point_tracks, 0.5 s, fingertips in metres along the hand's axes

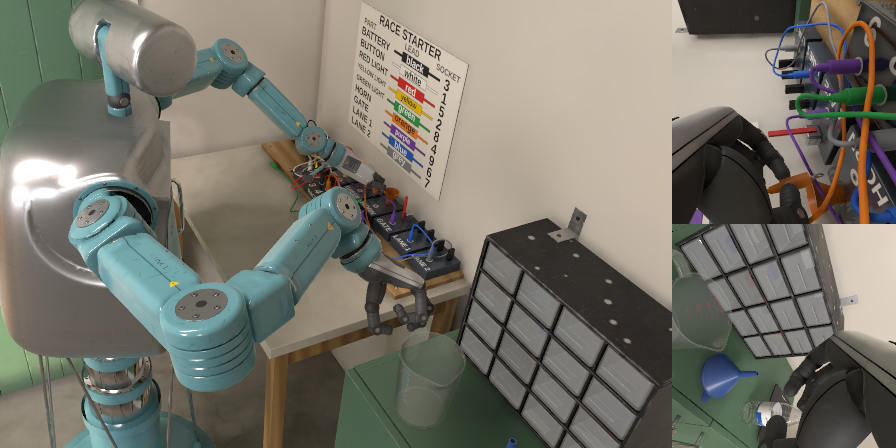R 99 171 987, 6 99 11, 95 -9 29, 12, tips 17 28 107, 17 66 108, 7 43 74. L 111 -100 1701, 55 31 77, -70 -33 63, 1, tips 18 -34 107, 19 -56 108, 6 -44 63. Base. Camera 994, 9 -81 -58
0: (395.4, 257.3, 0.974)
1: (389.9, 336.2, 0.983)
2: (409.2, 333.2, 0.992)
3 thumb: (0.017, 0.028, 0.107)
4 index: (0.017, 0.066, 0.108)
5 middle: (0.007, 0.043, 0.074)
10: (352.8, 168.0, 1.609)
11: (374.2, 183.8, 1.708)
12: (380.1, 186.1, 1.695)
13 thumb: (0.018, -0.034, 0.107)
14 index: (0.019, -0.056, 0.108)
15 middle: (0.006, -0.044, 0.063)
base: (0.000, 0.000, 0.000)

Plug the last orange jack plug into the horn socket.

0: (395.4, 257.4, 0.974)
1: (389.9, 336.3, 0.983)
2: (409.2, 333.3, 0.992)
4 index: (0.017, 0.067, 0.108)
10: (350.6, 172.4, 1.610)
11: (375.3, 184.0, 1.707)
12: (380.4, 187.0, 1.695)
13 thumb: (0.019, -0.039, 0.105)
14 index: (0.020, -0.051, 0.106)
15 middle: (0.006, -0.045, 0.063)
